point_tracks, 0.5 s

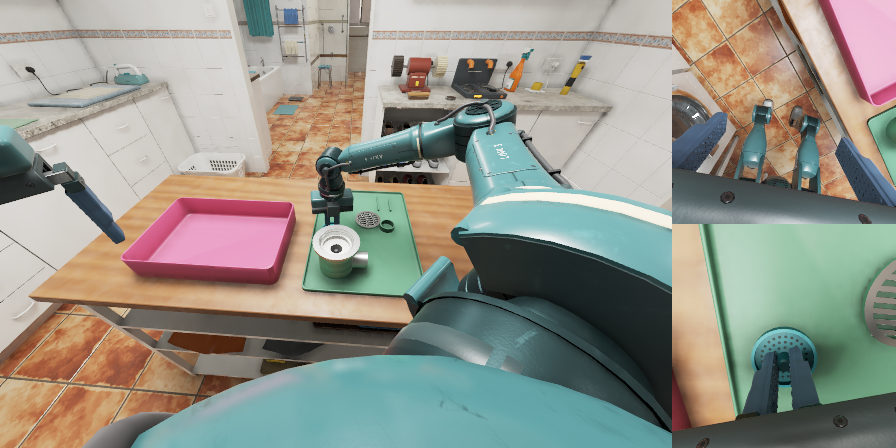R -11 8 673, 0 73 69, 99 -8 9, 13. L -311 37 238, 0 73 68, 74 -46 49, 110. Base. Head -42 43. Camera 487, 0 -73 -68
0: (330.7, 192.8, 0.591)
1: (325.8, 226.0, 0.672)
2: (336.6, 225.1, 0.675)
10: (-110.8, 149.6, 0.156)
11: (117.0, 228.7, 0.270)
12: (-55.1, 295.0, 0.206)
base: (0.000, 0.000, 0.000)
head: (-0.732, 0.750)

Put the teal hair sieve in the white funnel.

0: (330.6, 187.4, 0.580)
1: (327.8, 221.7, 0.661)
2: (334.5, 221.1, 0.663)
